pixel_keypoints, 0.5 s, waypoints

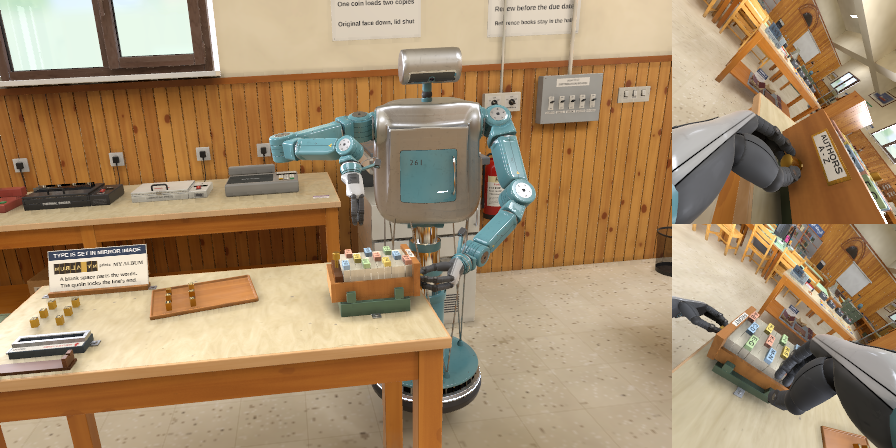R 68 -15 1483, 7 95 29, -3 29 -96, 18, tips 15 30 124, 21 63 126, 4 63 125. L 241 151 1405, -99 8 -8, -11 -56 82, 14, tips 16 -30 124, 23 -58 125, 6 -59 125. Base. Camera 631, -5 -95 -30

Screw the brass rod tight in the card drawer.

R519433500522488503522495497t500500500i500500500m500500500 L625572501581573506586583495t500507501i500495501m500494501
